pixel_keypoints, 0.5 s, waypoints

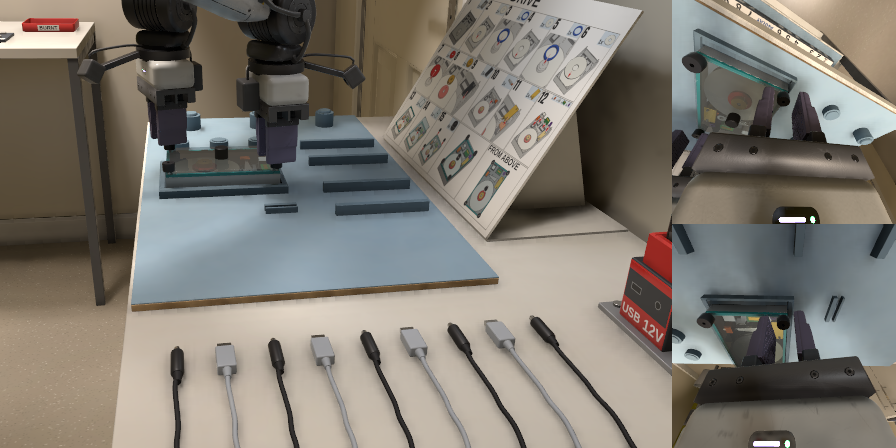R -78 -97 919, -3 91 40, 40 38 -83, 26. L -232 -127 975, -3 92 40, -49 -36 79, 25. Base. Camera 347, 3 -92 -40

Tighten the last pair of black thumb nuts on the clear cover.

R468159451459303454473315452 L298143481301273482310283482 B500500500
